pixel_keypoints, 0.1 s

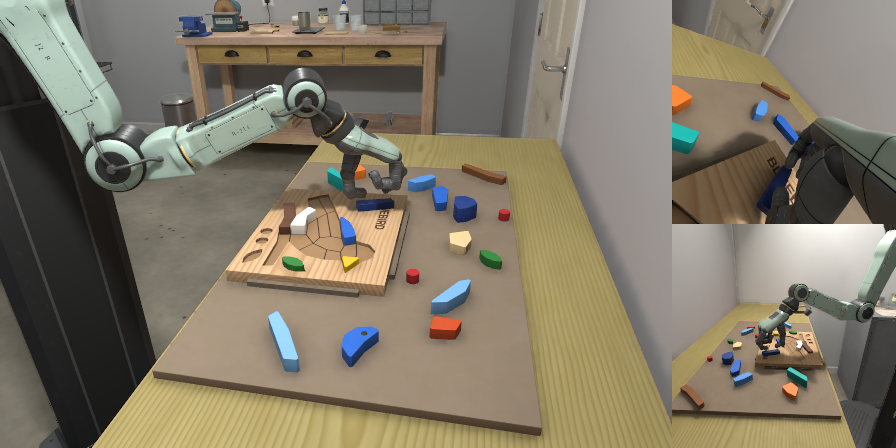R 77 -55 1050, 8 88 48, 96 -19 20, 17, tips 22 31 129, 23 82 130, 8 53 90, -13 48 79. Base. Camera 509, -4 -88 -47

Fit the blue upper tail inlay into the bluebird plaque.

R535372499528462496547454503i500500500m500500500r500500499 B500500500
